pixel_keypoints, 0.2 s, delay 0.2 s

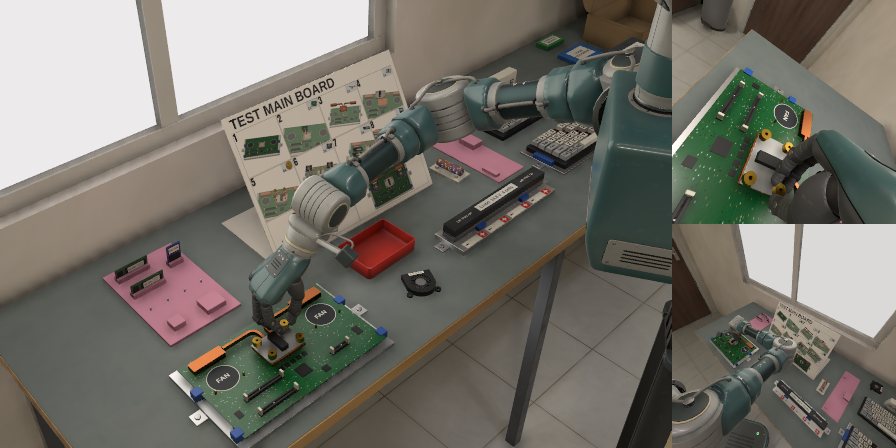R -87 164 1317, 8 75 66, -84 41 -36, 7, tips 15 34 124, 23 56 125, 6 56 124, -10 40 60, -21 40 54. Base. Camera 1802, 0 -78 -63

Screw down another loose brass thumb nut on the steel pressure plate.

R438564507452646496441644507t501513496i499495499m500497499r499502496l500501498
